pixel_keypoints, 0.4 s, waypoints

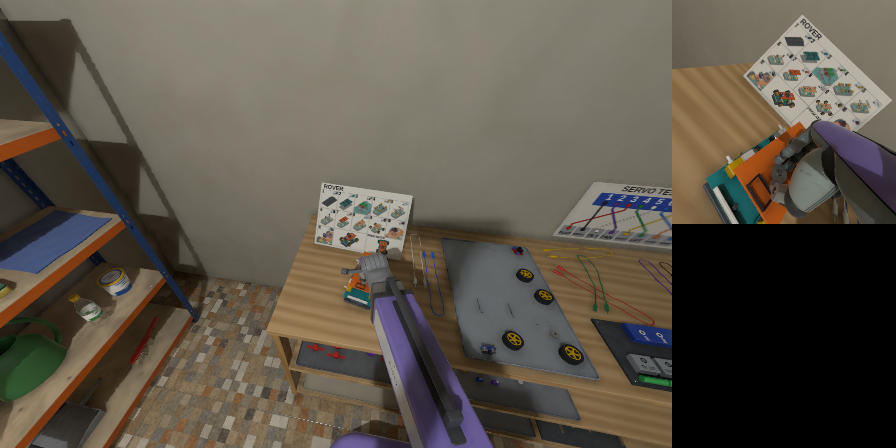R 103 203 940, -1 76 64, 7 -64 76, 18, tips 14 31 121, 24 64 123, 6 64 123, -8 28 67, -17 30 58. Base. Camera 1680, 0 -76 -65

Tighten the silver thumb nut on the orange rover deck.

R528546499523580510528575491t502510497i499492498m500495498r500500498l500500500 B500500500
